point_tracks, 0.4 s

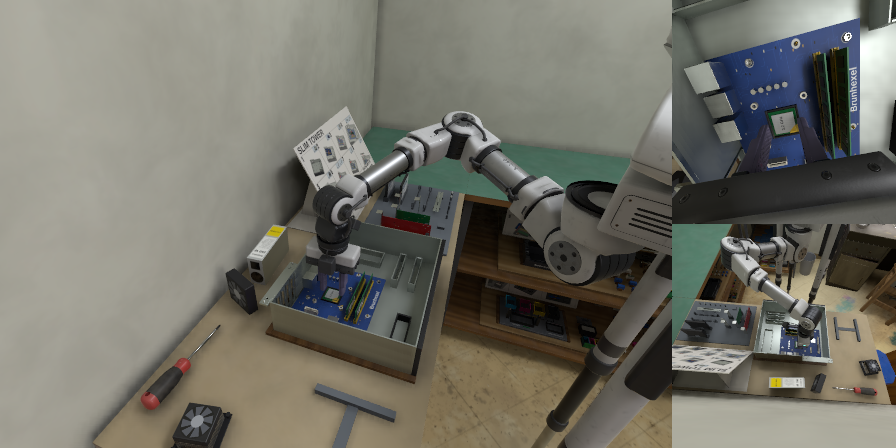R -8 147 833, -1 82 57, 93 21 -29, 36. Base. Camera 623, 0 -83 -56
0: (332.1, 245.3, 0.765)
1: (320.7, 282.8, 0.841)
2: (342.9, 289.0, 0.825)
base: (0.000, 0.000, 0.000)

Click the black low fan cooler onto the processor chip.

0: (323.6, 222.5, 0.702)
1: (305.0, 263.5, 0.783)
2: (343.8, 273.2, 0.758)
